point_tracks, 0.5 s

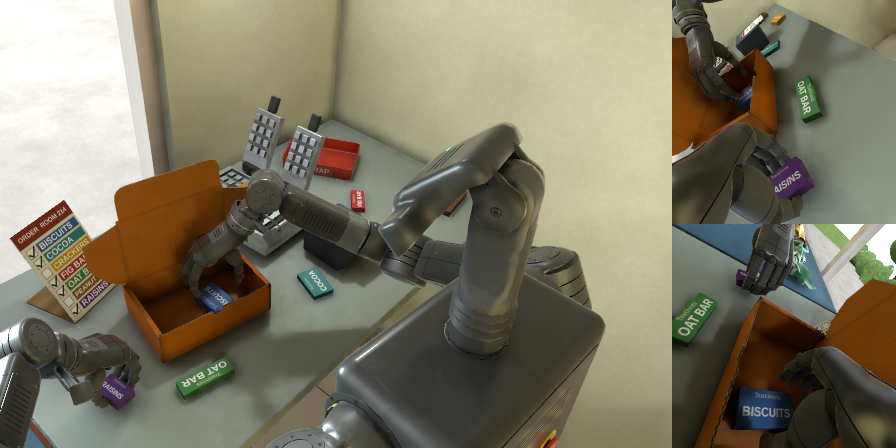R -236 120 1113, -8 78 63, -91 19 -36, 64, tips 15 7 124, 21 86 125, 4 86 125, -13 87 122, -28 88 109. L -367 278 945, -8 77 63, -59 47 -66, 32, tips 15 -22 124, 21 -69 126, 4 -69 126, -13 -68 122, -28 -64 109. Base. Camera 870, 8 -78 -63
0: (212.3, 237.6, 1.038)
1: (236.3, 279.0, 1.128)
2: (194.2, 288.9, 1.098)
3: (0.015, 0.007, 0.124)
4: (0.021, 0.086, 0.125)
5: (0.004, 0.086, 0.125)
6: (-0.013, 0.087, 0.122)
7: (-0.028, 0.088, 0.109)
10: (102.7, 343.1, 0.870)
11: (102.0, 399.7, 0.928)
12: (128.5, 378.9, 0.962)
13: (0.015, -0.022, 0.124)
14: (0.021, -0.069, 0.126)
15: (0.004, -0.069, 0.126)
16: (-0.013, -0.068, 0.122)
17: (-0.028, -0.064, 0.109)
base: (0.000, 0.000, 0.000)

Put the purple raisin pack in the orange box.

0: (250.2, 202.9, 1.028)
1: (271.3, 246.9, 1.119)
2: (230.4, 257.4, 1.086)
3: (0.015, 0.007, 0.125)
4: (0.021, 0.086, 0.126)
7: (-0.027, 0.088, 0.109)
10: (121.6, 272.4, 0.862)
11: (123.5, 331.3, 0.925)
12: (142.2, 317.9, 0.949)
13: (0.016, -0.036, 0.121)
14: (0.021, -0.060, 0.124)
15: (0.004, -0.065, 0.124)
16: (-0.012, -0.067, 0.121)
17: (-0.027, -0.065, 0.109)
